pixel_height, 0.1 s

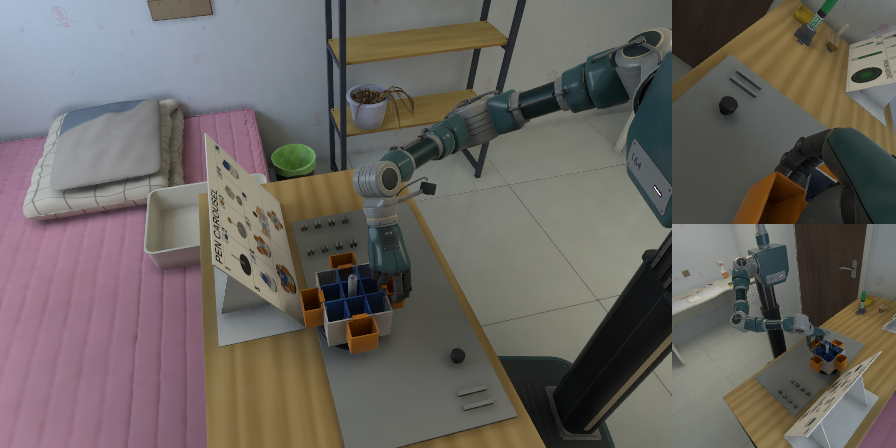R 106 766 590, 1 100 0, 21 0 -98, 51, tips 15 13 124, 24 79 125, 7 79 125, -10 42 56, -22 41 51. Base. Camera 884, -1 71 71, 100 2 0

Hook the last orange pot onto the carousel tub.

R393284111500500500486t501519497i499491499m500491498r500500500l500500500 B500500500
